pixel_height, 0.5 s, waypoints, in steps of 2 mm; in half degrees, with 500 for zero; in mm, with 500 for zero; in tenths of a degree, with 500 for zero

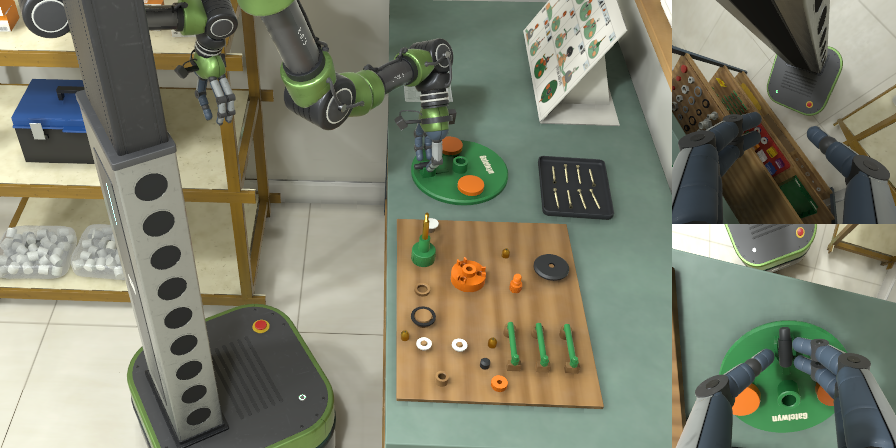R 195 1213 1471, -5 100 5, -24 -6 97, 20, tips 0 -19 146, 12 18 146, -12 18 147. L -280 1157 1566, 9 91 -39, -63 36 69, 50, tips 0 34 145, 12 -33 146, -12 -33 146. Base. Camera 2118, -1 69 72, 100 1 0

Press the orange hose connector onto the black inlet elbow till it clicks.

R433153470500500500506t500497500i500504501m500504500 L215114481501499499501t500500500i500499500m500499500 B499500500
